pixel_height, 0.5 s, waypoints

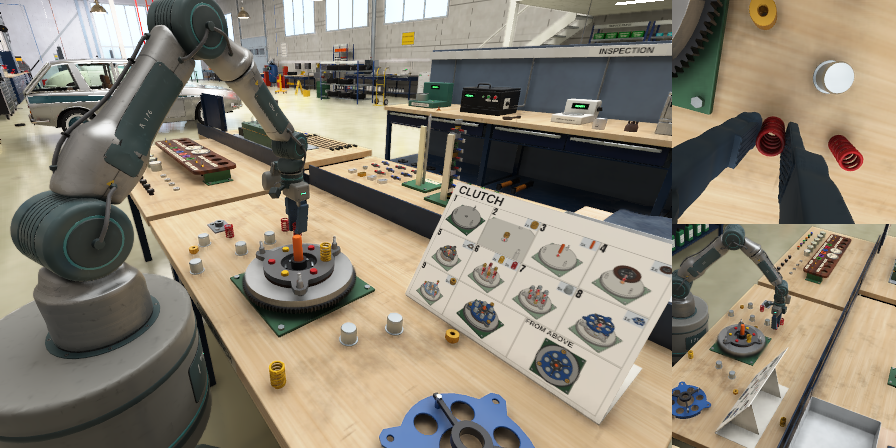R -128 451 956, 0 100 0, -59 0 81, 24. Base. Camera 494, 0 42 91, 100 1 0

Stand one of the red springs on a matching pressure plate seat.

R302224101500509500476 B500500500
